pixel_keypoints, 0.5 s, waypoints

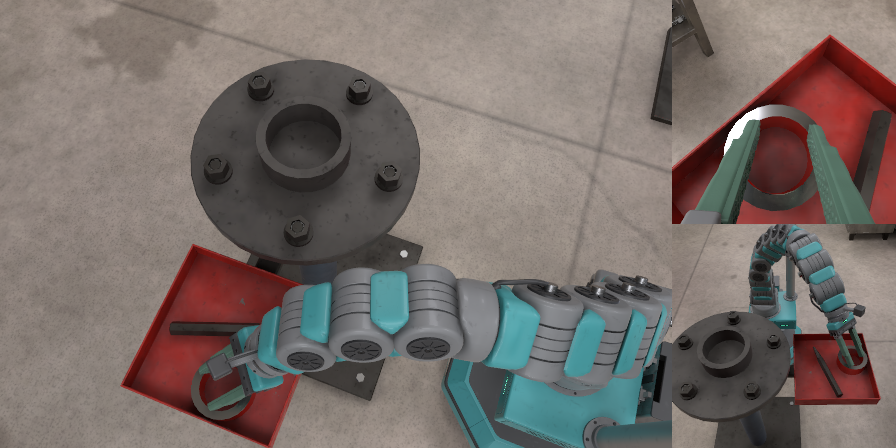R -179 235 806, -63 47 62, -33 -88 34, 42. Camera 1666, -1 -38 -92

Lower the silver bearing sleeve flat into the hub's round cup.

R430627450388712454379629466
